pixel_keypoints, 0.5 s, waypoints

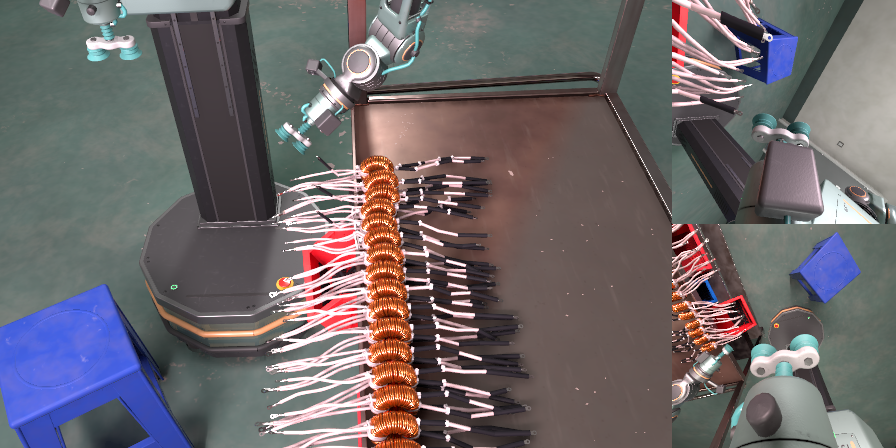R -326 -250 950, 4 71 70, -100 3 3, 40. L -84 -150 1181, -71 66 23, -60 -40 -69, 40. Camera 847, -4 -71 -70

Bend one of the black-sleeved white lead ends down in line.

R254135500 L506308502449366502470388502
